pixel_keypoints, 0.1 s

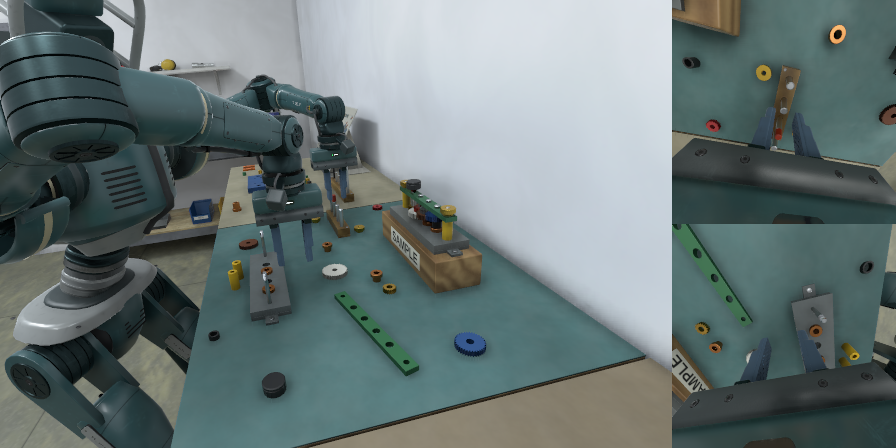R -73 56 650, 8 92 38, -97 15 -17, 39. L 1 -78 953, 8 92 37, -97 16 -17, 25. Base. Camera 384, -8 -92 -37

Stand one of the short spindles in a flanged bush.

R475435475498531476466539476 L496385500 B500500500
